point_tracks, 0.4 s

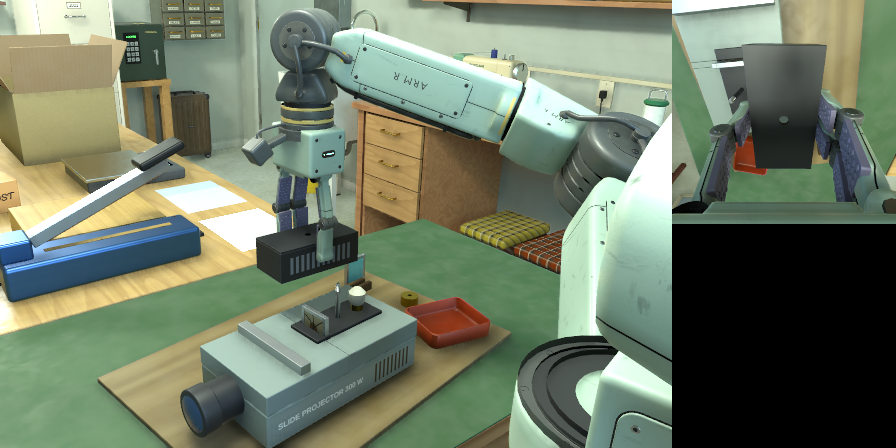R -36 19 771, -1 94 35, -61 -28 74, 58. Base. Camera 471, 2 -93 -36
0: (306.7, 146.5, 0.729)
1: (325.3, 247.6, 0.742)
2: (290.3, 229.2, 0.800)
base: (0.000, 0.000, 0.000)

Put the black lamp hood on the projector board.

0: (277.8, 183.1, 0.800)
1: (290.5, 274.4, 0.815)
2: (268.5, 256.1, 0.870)
